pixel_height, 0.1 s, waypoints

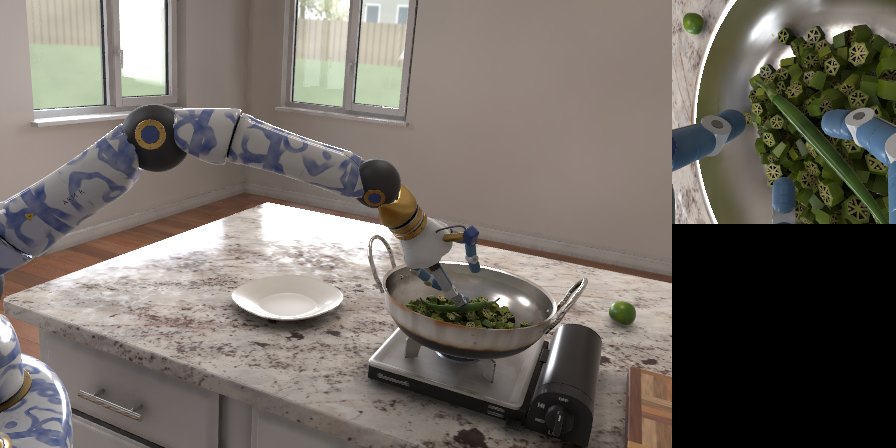R 234 370 948, 64 71 29, -65 70 -29, 60, tips 0 -38 146, 33 19 147, -33 19 147. Camera 535, 2 28 96, 100 -7 0

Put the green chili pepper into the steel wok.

R447252220500499500500i500500500m498501499
